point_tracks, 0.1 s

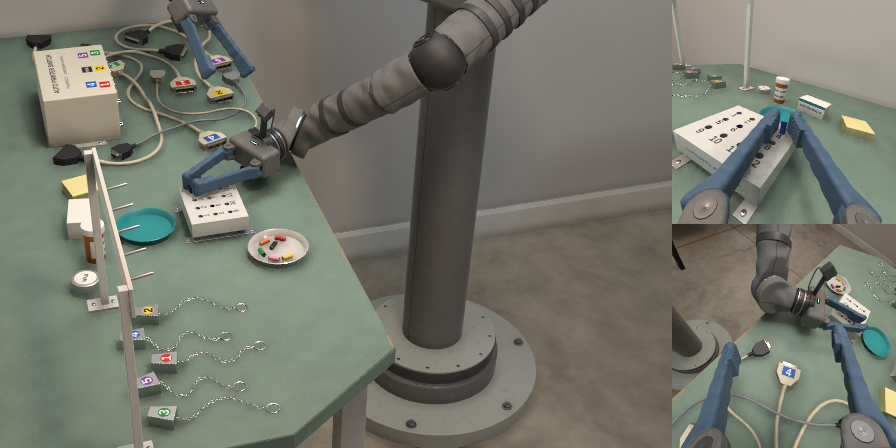R -208 -296 2152, 50 86 -12, -45 13 -88, 124. L -251 -73 1984, -72 40 -56, -69 -44 57, 12. Camera 1128, 3 -82 -57
0: (196.6, 17.0, 2.167)
1: (246.2, 68.7, 2.215)
2: (205.9, 69.7, 2.089)
10: (245.2, 157.0, 2.052)
11: (187.7, 178.3, 1.993)
12: (198.9, 185.8, 1.975)

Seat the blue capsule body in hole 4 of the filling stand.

0: (196.5, 17.0, 2.167)
1: (246.2, 68.7, 2.215)
2: (205.8, 69.7, 2.089)
10: (241.6, 158.2, 2.045)
11: (183.8, 179.7, 1.987)
12: (194.9, 187.2, 1.969)
